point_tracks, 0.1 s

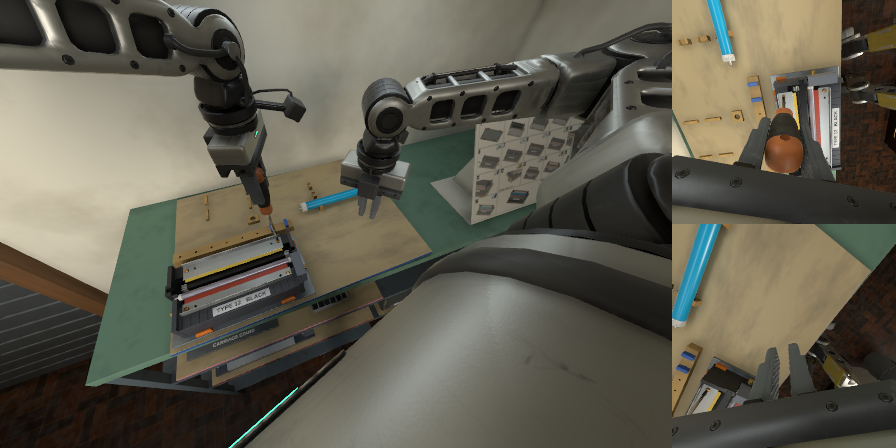R 67 -28 471, -1 62 78, 93 30 -23, 13. L -137 -62 405, 1 63 78, 2 78 -63, 33. Base. Head -38 51. Camera 499, 0 -63 -78
0: (375.2, 162.0, 0.378)
1: (359.5, 207.6, 0.475)
2: (374.4, 212.0, 0.467)
10: (234.7, 124.1, 0.311)
11: (256.1, 198.9, 0.388)
12: (261.6, 178.9, 0.421)
base: (0.000, 0.000, 0.000)
head: (-0.656, 0.894)

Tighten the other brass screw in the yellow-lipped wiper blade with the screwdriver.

10: (236.6, 127.7, 0.317)
11: (257.6, 194.7, 0.403)
12: (261.9, 187.2, 0.416)
